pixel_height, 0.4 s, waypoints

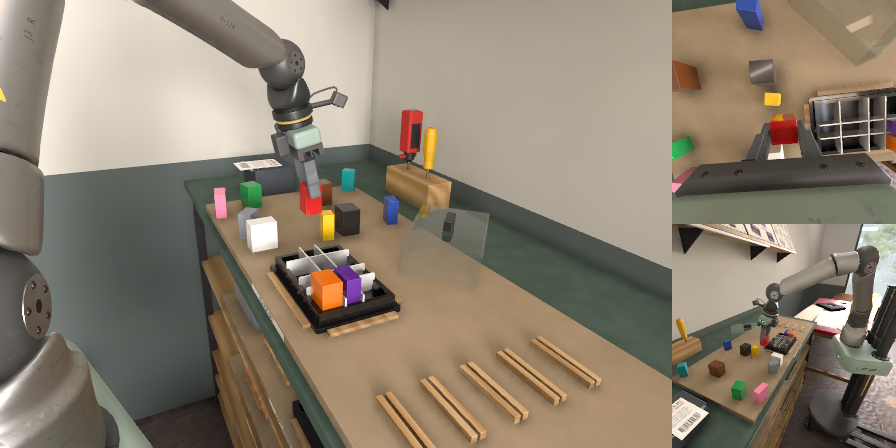R -45 263 794, 19 98 9, 41 0 -91, 35. Base. Camera 401, 1 39 92, 100 -1 0

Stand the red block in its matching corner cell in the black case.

R294213127499497500490 B500500500
